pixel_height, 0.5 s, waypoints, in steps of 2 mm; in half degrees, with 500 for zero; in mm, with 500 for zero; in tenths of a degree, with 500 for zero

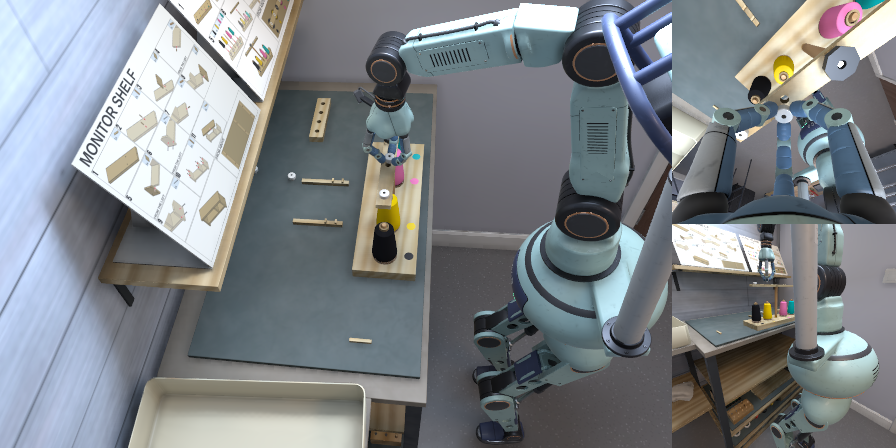R 48 900 876, 0 100 1, 98 0 21, 16, tips 0 -16 146, 14 8 146, -14 8 146. Base. Camera 2053, -6 79 61, 100 8 0

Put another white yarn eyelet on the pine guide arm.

R387158569500500500486t500507497i491494496m510495495 B500500500
